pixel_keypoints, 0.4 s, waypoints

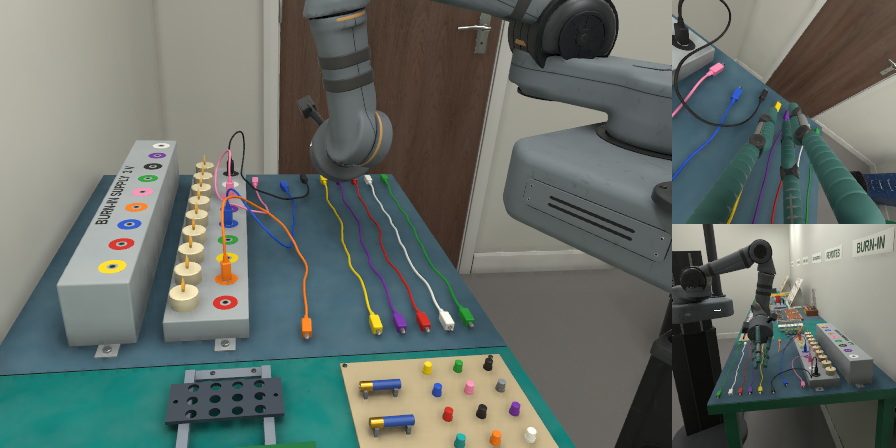R -13 -117 1018, -14 0 99, 13 -99 2, 22. Base. Camera 415, 6 -90 -44

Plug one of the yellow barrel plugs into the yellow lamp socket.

R503416518492439516491408514 B500500500
